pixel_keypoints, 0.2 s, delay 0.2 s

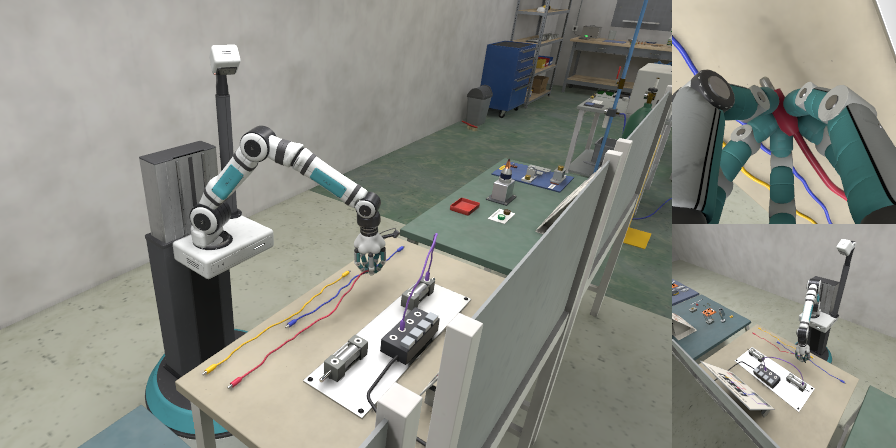R 120 156 1701, 6 86 50, -57 44 -69, 17, tips 0 -20 144, 14 -5 147, 11 12 145, -10 10 146, -11 -4 147. Base. Camera 1009, 3 -89 -46

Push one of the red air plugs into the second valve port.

R542518481544569460541572462t500513492i474509480m484481484r517480482l526509481 B500500500
